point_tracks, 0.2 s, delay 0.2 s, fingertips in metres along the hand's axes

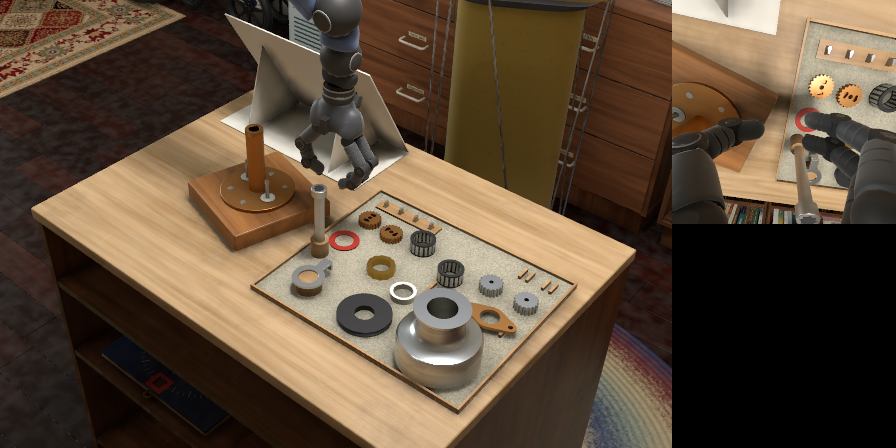R -6 -91 1823, -6 81 58, 83 36 -43, 46, tips 0 -35 158, 15 33 160, -15 34 160. Base. Camera 1175, 0 -78 -62
0: (335.3, 124.0, 1.754)
1: (318.2, 171.4, 1.837)
2: (345.6, 182.7, 1.809)
3 thumb: (0.000, -0.035, 0.158)
4 index: (0.015, 0.033, 0.160)
5 middle: (-0.015, 0.034, 0.160)
base: (0.000, 0.000, 0.000)

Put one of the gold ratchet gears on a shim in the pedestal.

0: (355.6, 137.9, 1.767)
1: (337.7, 189.8, 1.837)
2: (370.7, 190.7, 1.836)
